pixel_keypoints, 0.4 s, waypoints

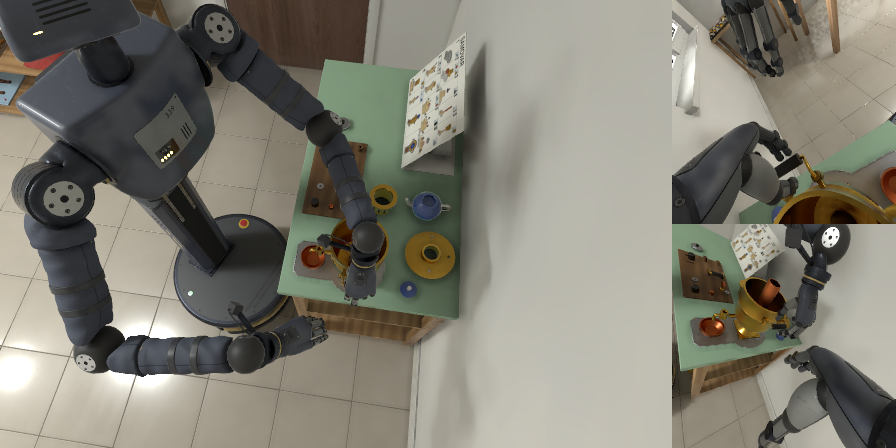R -97 272 1021, -1 40 91, 85 -47 22, 96, tips 15 -12 123, 21 106 124, 4 106 125, -13 107 122, -28 104 102. L 47 164 1129, 2 17 99, 14 -98 17, 31, tips 15 -24 125, 24 -69 126, 6 -69 125, -10 -41 62, -22 -39 58. Base. Camera 1313, 1 -40 -92

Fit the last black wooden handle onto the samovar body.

R456651500t500500500i500500500r500500500 L518581473518568477516601475t500500500i500500500m500500500r500500503l500499502
